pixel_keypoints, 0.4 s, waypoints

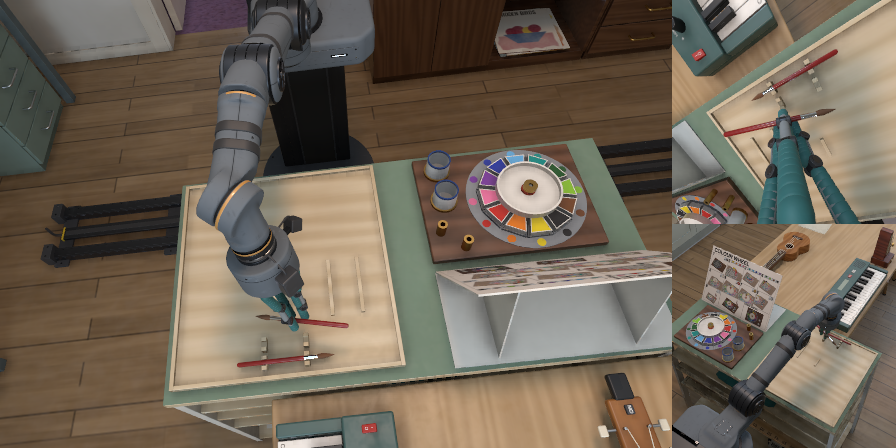R -73 168 830, 23 66 71, -94 35 -2, 15. Base. Camera 880, -7 -50 -87

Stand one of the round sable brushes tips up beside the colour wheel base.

R458555488500602479491602494 B500500500
